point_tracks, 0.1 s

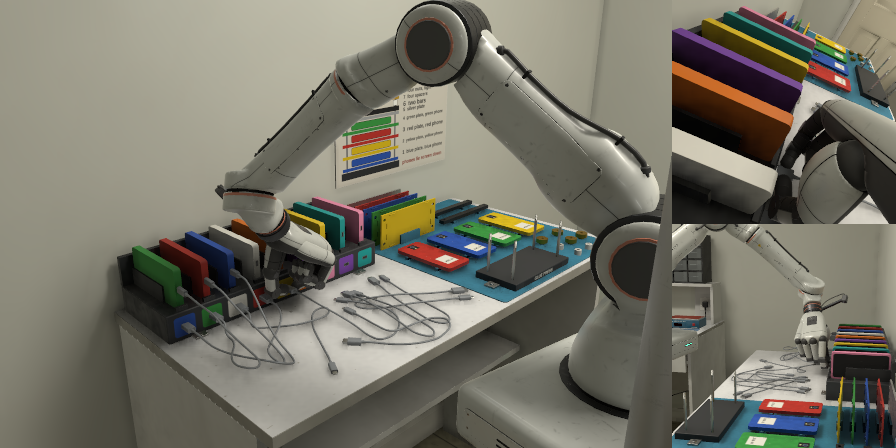R -90 139 1258, -15 87 47, 78 -18 60, 2, tips 23 49 153, 26 81 156, 9 64 89, -15 62 79, -31 60 72. Base. Camera 572, -2 -94 -34
0: (297.5, 241.1, 1.202)
1: (285.5, 294.2, 1.252)
2: (294.4, 291.5, 1.264)
3: (0.023, 0.049, 0.153)
4: (0.026, 0.081, 0.156)
5: (0.009, 0.064, 0.089)
6: (-0.015, 0.062, 0.079)
7: (-0.031, 0.060, 0.072)
base: (0.000, 0.000, 0.000)

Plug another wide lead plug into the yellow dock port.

0: (296.2, 241.0, 1.204)
1: (284.6, 293.9, 1.254)
2: (292.9, 291.4, 1.266)
3: (0.027, 0.063, 0.147)
4: (0.029, 0.067, 0.149)
5: (0.009, 0.064, 0.090)
6: (-0.015, 0.061, 0.079)
7: (-0.030, 0.059, 0.073)
